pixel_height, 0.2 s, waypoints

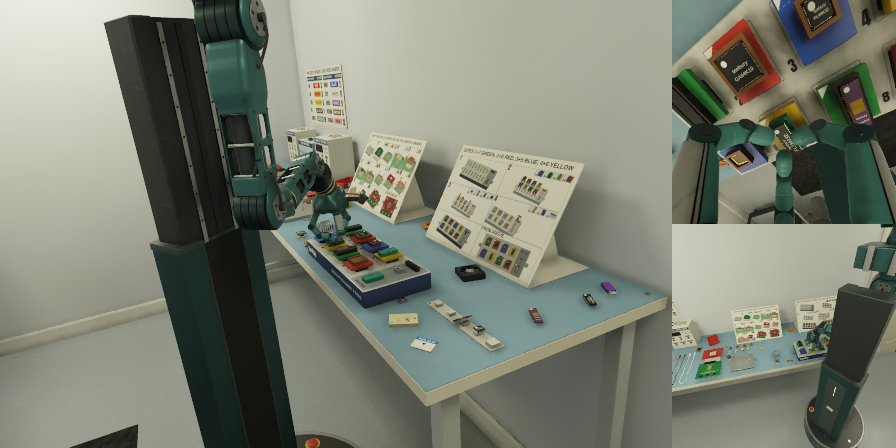R -53 439 1159, -1 100 4, -63 2 -77, 22, tips 0 -20 135, 16 9 136, -17 10 136. Base. Camera 509, -4 32 95, 99 11 0

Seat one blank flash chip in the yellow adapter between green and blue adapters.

R333240069499500500499t500500500i500500500m499500500 B499500500
